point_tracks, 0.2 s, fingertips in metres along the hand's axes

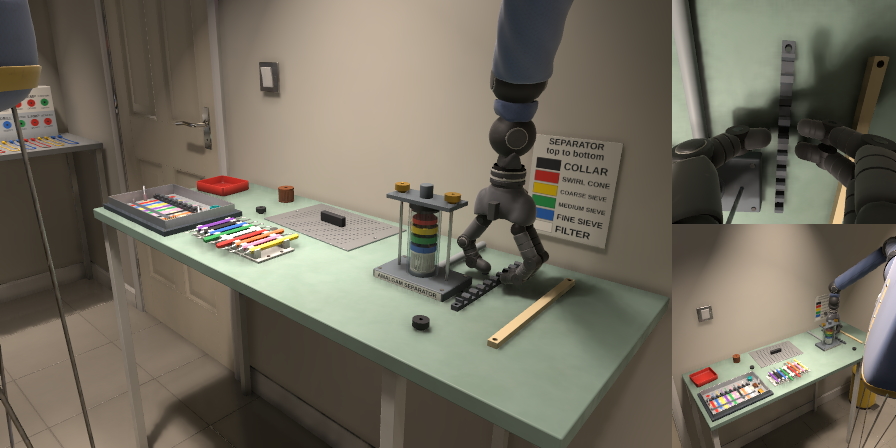R 302 98 964, 0 95 31, 72 22 -66, 28, tips 0 -26 158, 15 25 160, -15 24 160. Base. Camera 1267, 0 -95 -32
0: (502.7, 214.1, 0.926)
1: (484.3, 271.5, 0.980)
2: (508.1, 278.9, 0.948)
3 thumb: (0.000, -0.026, 0.158)
4 index: (0.015, 0.025, 0.160)
5 middle: (-0.015, 0.024, 0.160)
base: (0.000, 0.000, 0.000)

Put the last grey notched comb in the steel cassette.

0: (502.0, 219.6, 0.929)
1: (483.7, 276.5, 0.983)
2: (507.4, 284.1, 0.951)
3 thumb: (0.000, -0.027, 0.158)
5 middle: (-0.015, 0.025, 0.160)
